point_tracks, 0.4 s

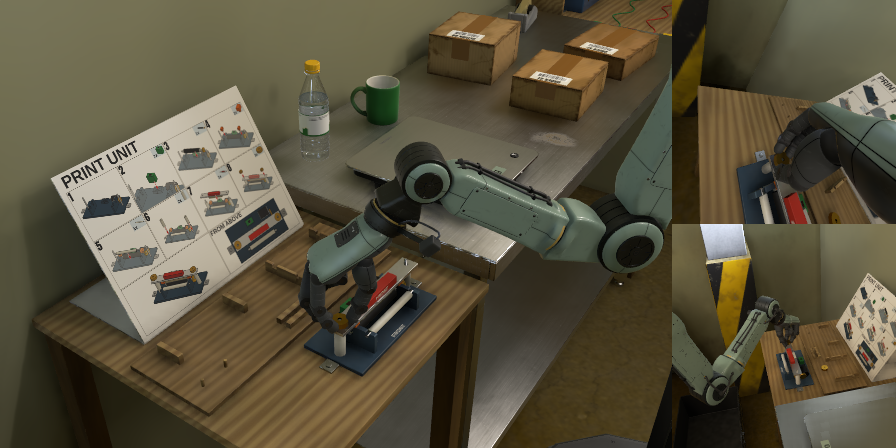R 7 142 1168, 2 83 56, -99 10 -12, 16, tips 15 38 148, 31 71 149, 8 75 150, -13 49 71. Base. Camera 813, -2 -83 -56
0: (338.4, 252.6, 1.101)
1: (351.3, 314.8, 1.170)
2: (328.3, 317.6, 1.166)
3: (0.015, 0.038, 0.148)
4: (0.031, 0.071, 0.149)
5: (0.008, 0.075, 0.150)
6: (-0.013, 0.049, 0.071)
base: (0.000, 0.000, 0.000)

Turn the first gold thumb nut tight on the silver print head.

0: (338.2, 252.9, 1.101)
1: (345.7, 317.9, 1.165)
2: (333.7, 314.5, 1.172)
3: (0.025, 0.064, 0.139)
4: (0.029, 0.062, 0.146)
5: (0.007, 0.059, 0.143)
6: (-0.013, 0.050, 0.068)
